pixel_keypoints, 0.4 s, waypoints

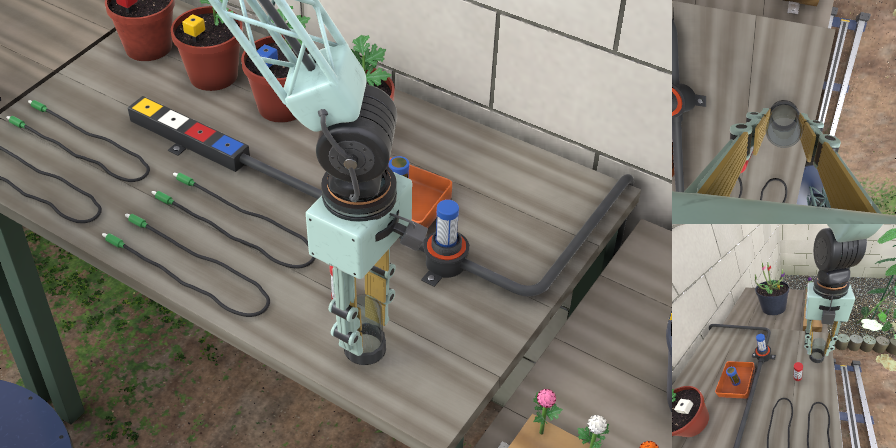R 38 134 1517, 4 70 71, -57 60 -56, 50. Camera 1254, -4 -70 -71

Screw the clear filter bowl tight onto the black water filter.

R532471464546547465520590468
